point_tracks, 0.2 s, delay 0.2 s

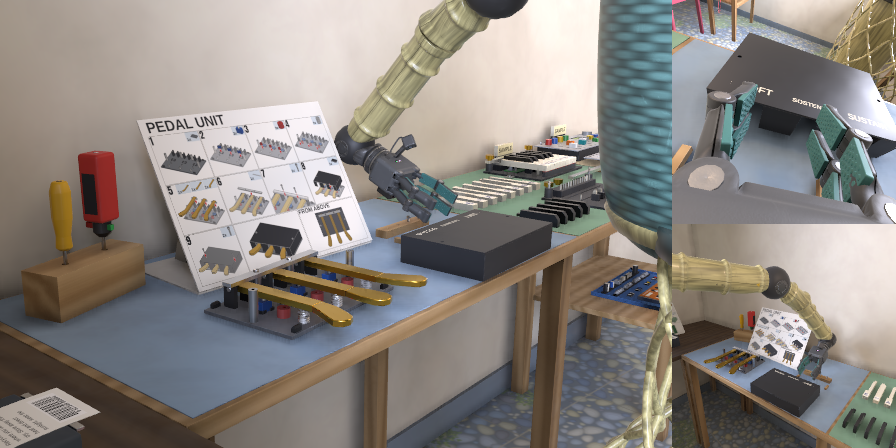R 198 -38 1565, 69 56 -45, -64 19 -75, 64. Camera 432, 0 -97 -26
0: (391.4, 171.4, 1.619)
1: (446.8, 200.2, 1.596)
2: (423.6, 207.4, 1.533)

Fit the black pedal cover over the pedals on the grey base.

0: (391.2, 173.3, 1.620)
1: (446.7, 202.2, 1.599)
2: (423.0, 209.8, 1.534)
